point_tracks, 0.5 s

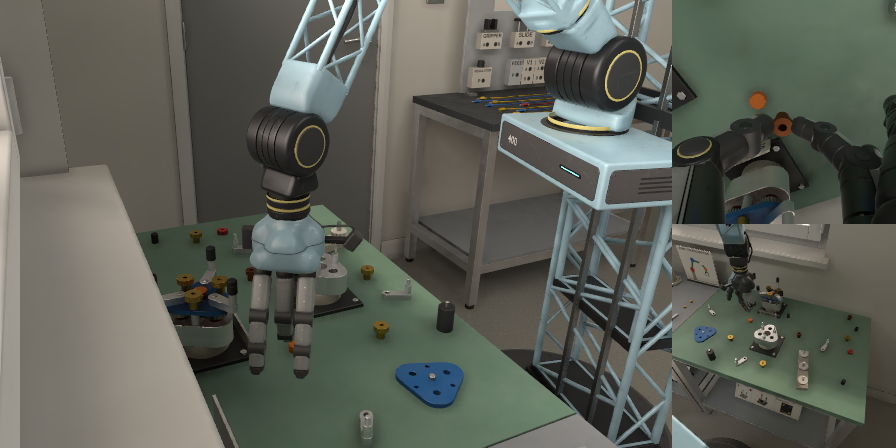R -69 146 893, -2 92 39, -7 39 -92, 16, tips 0 -22 175, 30 104 173, 0 17 177, -30 97 175. Base. Camera 562, 2 -92 -40
0: (287.9, 248.4, 0.846)
1: (290.1, 315.3, 0.910)
2: (286.8, 328.3, 0.877)
3: (0.000, -0.022, 0.175)
4: (0.030, 0.104, 0.173)
5: (0.000, 0.017, 0.177)
6: (-0.030, 0.097, 0.175)
base: (0.000, 0.000, 0.000)

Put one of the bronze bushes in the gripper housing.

0: (305.8, 183.2, 0.927)
1: (306.6, 251.2, 0.983)
2: (305.1, 256.7, 0.963)
3: (0.000, -0.005, 0.168)
4: (0.030, 0.097, 0.176)
5: (0.000, -0.009, 0.165)
6: (-0.030, 0.094, 0.176)
